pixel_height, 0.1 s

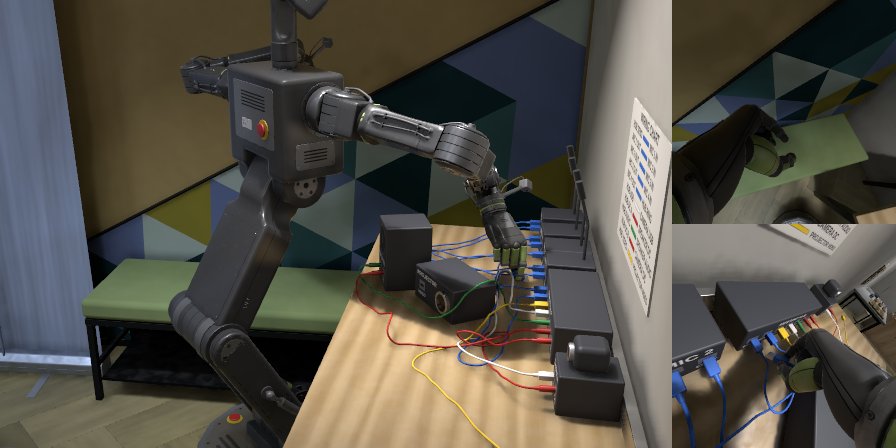R 396 717 1617, 6 100 -1, 31 -3 -95, 0, tips 20 53 118, 14 75 125, 7 45 63, -10 42 56, -22 42 51. L -9 502 2403, 50 84 -23, -8 -22 -97, 10, tips 15 -29 124, 15 -64 125, 6 -44 74, -10 -41 66, -21 -39 60. Base. Camera 794, 0 35 94, 100 0 0

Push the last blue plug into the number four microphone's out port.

R507265078500478496500t503532474i515435458m500500500r500500500l500500500 L333106292500500500499t500500500i500500500m499500500r500500500l500500500
